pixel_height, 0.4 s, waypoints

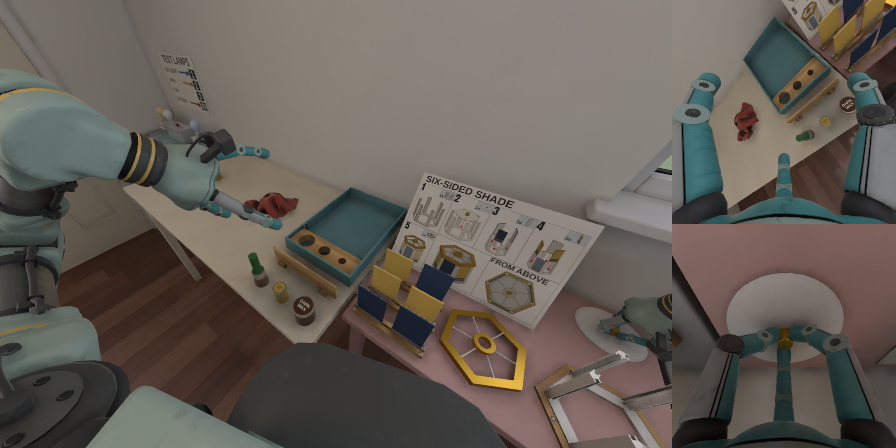R 718 587 251, 12 98 16, -39 -10 91, 15, tips 0 -14 147, 14 8 147, -14 8 147. L -153 234 341, 50 68 53, 62 15 -77, 142, tips 0 82 147, 71 -41 147, -71 -41 147. Base. Camera 608, 0 66 75, 100 0 0

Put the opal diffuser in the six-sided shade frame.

R624325047500500500519t500531478i461478463m540478463 L252195374500500500500 B500500500
